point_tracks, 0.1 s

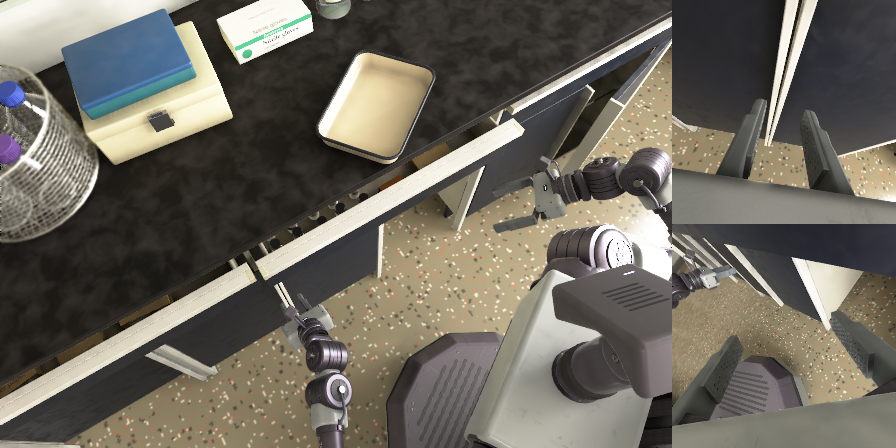R 384 -35 1147, -79 27 55, 18 -76 63, 104. L -114 198 1248, -42 -40 82, 86 -47 21, 38. Camera 1340, -7 -43 -90
0: (551.4, 192.8, 1.081)
1: (499.3, 228.2, 1.108)
2: (497.8, 189.2, 1.186)
10: (307.7, 327.6, 1.150)
11: (300.3, 294.9, 1.254)
12: (280.3, 306.3, 1.242)

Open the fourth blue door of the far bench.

0: (551.4, 192.9, 1.081)
1: (499.2, 228.3, 1.108)
2: (497.8, 189.3, 1.186)
10: (301.7, 324.4, 1.195)
11: (296.4, 292.5, 1.298)
12: (277.0, 303.5, 1.289)
